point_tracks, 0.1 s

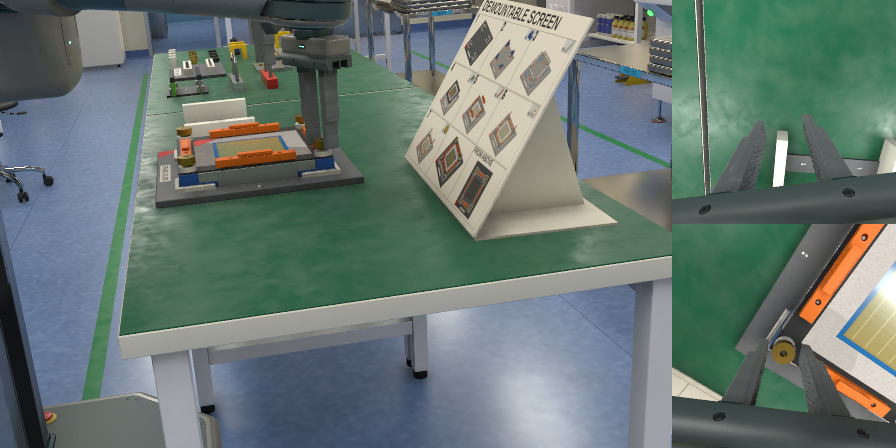R -23 -139 1362, 7 94 33, -59 -23 78, 39. L -157 -370 1862, 7 94 32, 41 27 -87, 46. Base. Camera 385, -7 -94 -33
0: (315.3, 63.7, 1.323)
1: (331.7, 140.5, 1.339)
2: (310.9, 135.1, 1.385)
10: (258.9, 1.4, 1.823)
11: (269.5, 58.3, 1.834)
12: (259.5, 55.5, 1.891)
base: (0.000, 0.000, 0.000)

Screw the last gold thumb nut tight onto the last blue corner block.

0: (315.5, 63.8, 1.323)
1: (338.6, 138.0, 1.353)
2: (304.3, 137.8, 1.372)
